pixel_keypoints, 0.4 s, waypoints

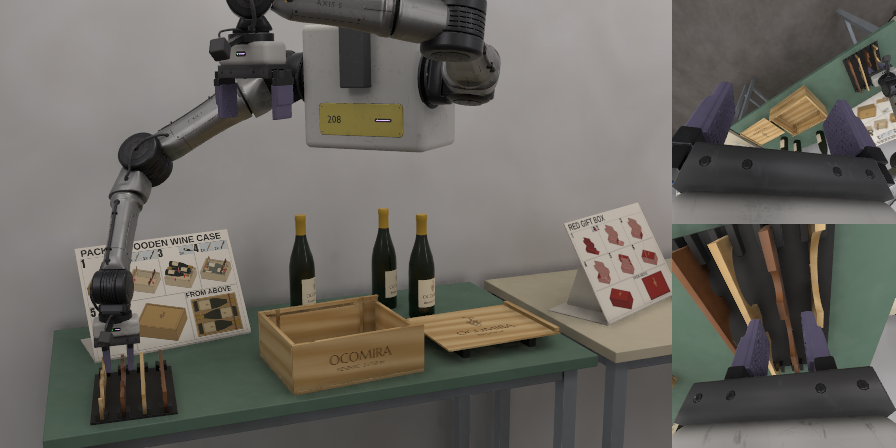R -472 304 1738, 2 98 21, -97 7 -24, 36. L -126 -176 1238, 2 98 21, -85 -9 52, 94. Base. Camera 748, -2 -98 -21

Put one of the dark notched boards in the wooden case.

R283655505296731504277734506 L415211500
